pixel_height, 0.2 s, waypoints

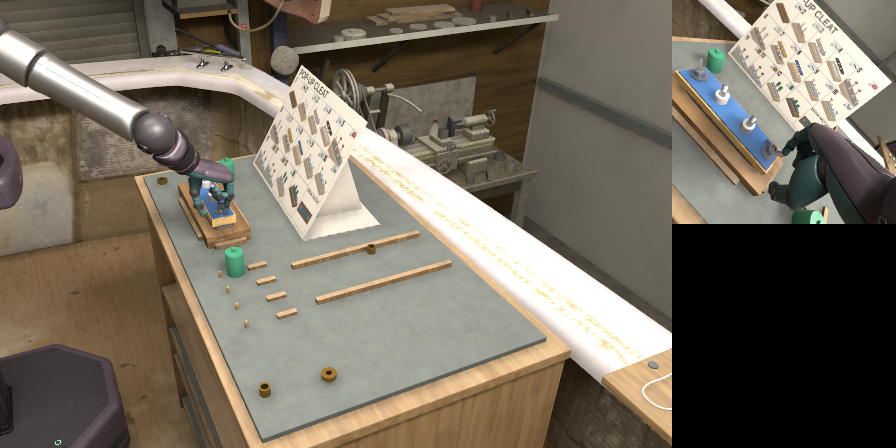R -262 685 1199, 0 100 1, 78 -1 63, 26, tips 15 19 124, 16 77 126, 6 43 74, -10 40 66, -21 39 60. Base. Camera 792, 0 52 85, 100 0 0

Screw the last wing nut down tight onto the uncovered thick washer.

R198204107500498500499t500499500i499495499m500500500r500500499l500500500 B499501500
